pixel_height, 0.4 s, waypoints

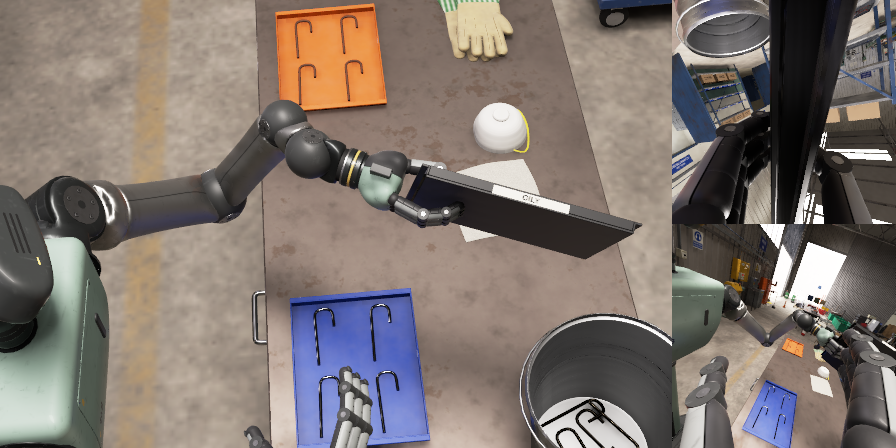R -99 1162 507, -27 7 96, 87 -41 27, 126, tips 0 -75 145, 23 74 147, 0 74 147, -23 74 147. L 114 1246 877, 93 12 -34, 36 -37 86, 0, tips 0 7 144, 23 -8 146, 0 -8 147, -23 -7 147. Camera 1738, -4 83 56, 100 5 0

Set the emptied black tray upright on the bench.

R303410576500500500500 L386191412534494478500t500474482i500520490m500518491r500522488
